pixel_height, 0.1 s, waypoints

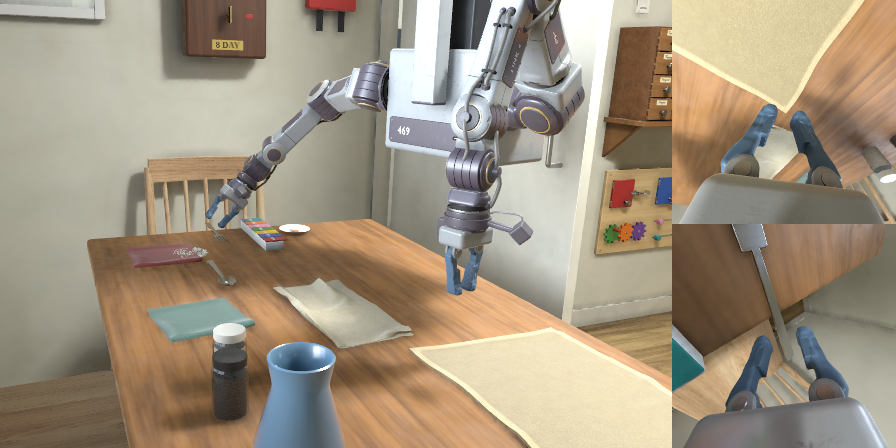R -313 438 1726, -59 76 -25, -70 -64 -30, 28. L 203 328 938, 0 100 0, -78 0 -63, 16. Base. Camera 463, 1 25 97, 100 -3 0

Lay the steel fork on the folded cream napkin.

R212223010500500498500 L460282135501500498500 B500500500
